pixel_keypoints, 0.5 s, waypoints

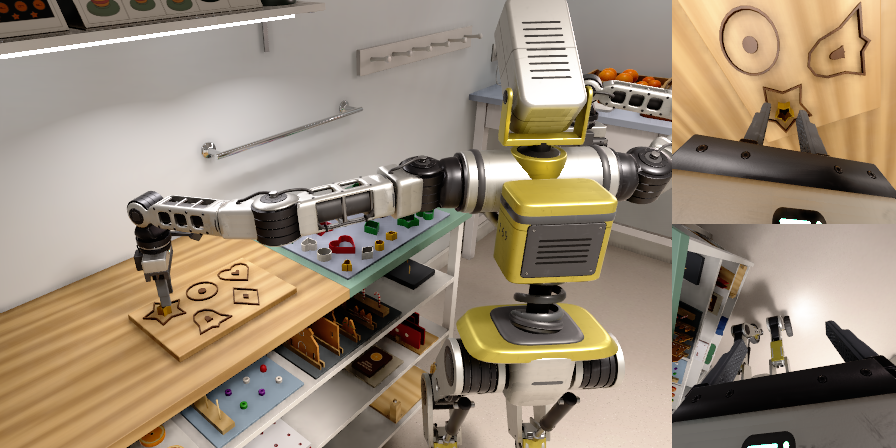R 607 -139 1348, 3 89 46, 100 -4 1, 110. L -371 155 1147, 3 88 47, 20 46 -87, 37. Base. Camera 722, -3 -88 -47

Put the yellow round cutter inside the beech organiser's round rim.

R742351500708420500758417500 L407491575415567576412551567 B500500500
